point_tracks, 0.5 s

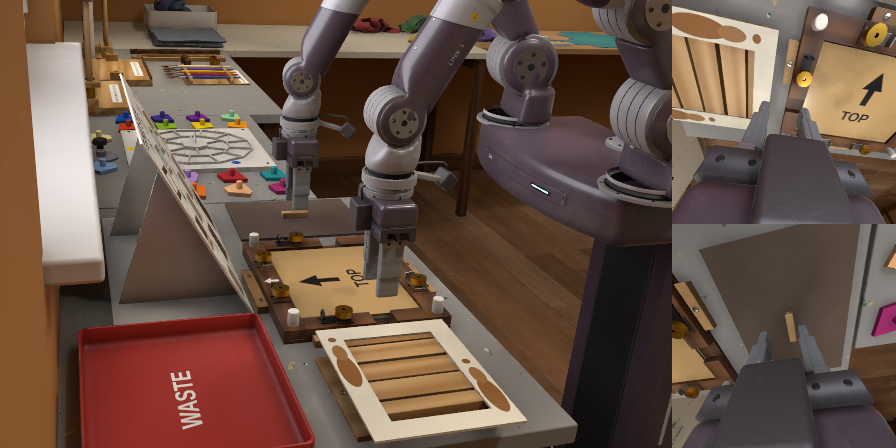R -72 -47 1457, -5 93 36, -29 -36 89, 41. L 59 73 1054, -6 92 38, -29 -38 88, 41. Base. Camera 549, 6 -93 -37
0: (298.3, 134.1, 1.413)
1: (300.0, 202.8, 1.430)
2: (292.0, 191.9, 1.484)
10: (386.8, 193.5, 1.009)
11: (371.9, 267.9, 1.081)
12: (387.4, 288.2, 1.027)
base: (0.000, 0.000, 0.000)

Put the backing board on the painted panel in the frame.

0: (296.7, 136.3, 1.425)
1: (297.8, 204.4, 1.442)
2: (289.9, 193.2, 1.496)
10: (387.0, 194.0, 1.009)
11: (372.0, 268.6, 1.081)
12: (387.5, 288.7, 1.027)
